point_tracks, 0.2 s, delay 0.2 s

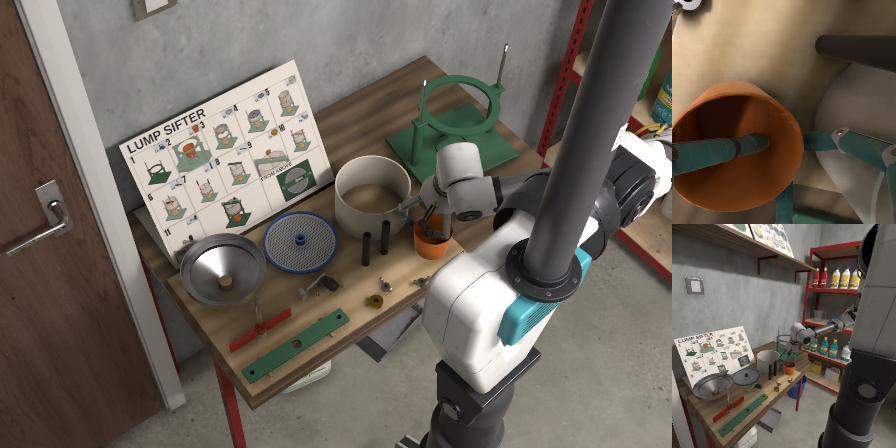R 186 -3 1854, -15 36 92, -47 -85 26, 30, tips 0 -21 199, 19 11 199, -18 11 199. Base. Camera 1543, 0 -59 -81
0: (435.3, 200.5, 1.743)
1: (426.8, 231.6, 1.847)
2: (415.4, 212.1, 1.860)
3: (0.000, -0.021, 0.199)
4: (0.019, 0.011, 0.199)
5: (-0.018, 0.011, 0.199)
base: (0.000, 0.000, 0.000)

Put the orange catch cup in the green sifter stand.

0: (435.3, 200.6, 1.743)
1: (425.7, 229.9, 1.849)
2: (416.4, 214.0, 1.859)
3: (0.000, -0.016, 0.199)
4: (0.014, 0.009, 0.199)
5: (-0.015, 0.008, 0.199)
